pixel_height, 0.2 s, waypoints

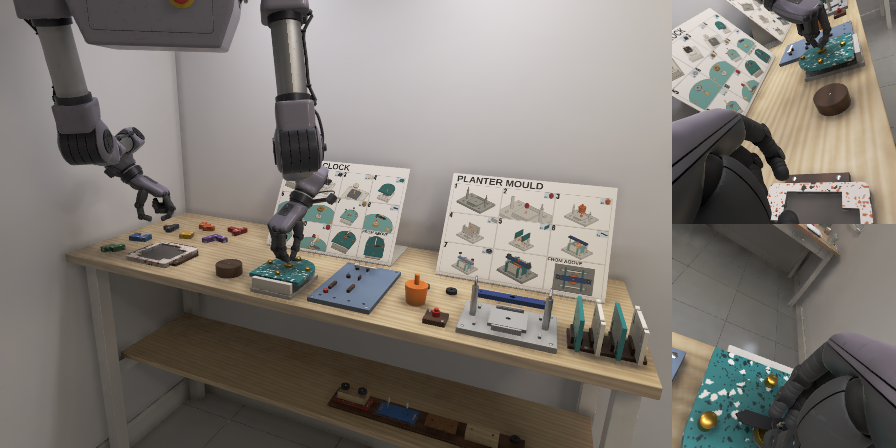R -113 437 1168, 2 100 0, -69 2 -73, 7, tips 16 35 124, 21 58 125, 5 57 126, -12 43 56, -28 41 50. L -509 396 1322, 6 99 -14, -99 4 -12, 14, tips 15 -26 109, 23 -67 110, 5 -43 74, -11 -40 66, -27 -38 59. Base. Camera 511, 1 28 96, 100 -2 0

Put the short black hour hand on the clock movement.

R288255073500497500493t500504499i500497499m500497499r500500501l500499502 L156220115500500500501t500500500i500500500m500500500r500500499l500500500 B500500500
